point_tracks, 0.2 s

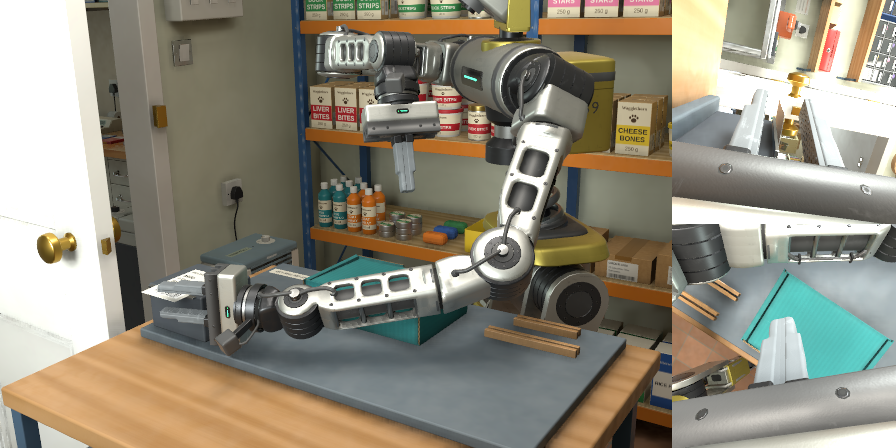R 107 -60 1189, 9 99 -14, -99 8 -12, 0. L -249 113 1176, -96 -5 29, -4 -96 -28, 30. Base. Camera 1390, -4 -96 -29
0: (397.7, 106.1, 1.206)
1: (412.5, 182.6, 1.190)
2: (399.5, 183.5, 1.187)
10: (242.3, 305.5, 1.141)
11: (166.3, 283.3, 1.169)
12: (169.5, 314.5, 1.183)
base: (0.000, 0.000, 0.000)

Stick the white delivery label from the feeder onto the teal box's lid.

10: (242.3, 305.5, 1.141)
11: (167.3, 292.7, 1.173)
12: (168.6, 305.2, 1.179)
